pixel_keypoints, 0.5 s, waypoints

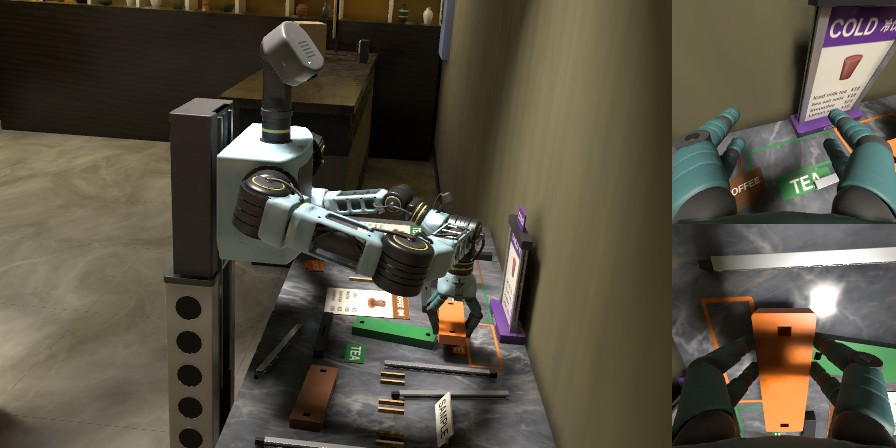R 257 226 1547, -5 94 33, -99 -9 11, 51, tips 19 -33 130, 19 34 131, -19 34 131, -19 -34 131. L 343 56 1798, 82 54 -19, -39 29 -88, 92, tips 19 54 131, 19 -54 131, -19 -53 132, -19 54 131. Base. Camera 782, 5 -94 -34

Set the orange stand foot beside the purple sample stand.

R635585498641660500616657498t500524494i500461485m500461485r500539485 L592493500626541502636522498t500499500i500500500m500500500r500500500 B500500500
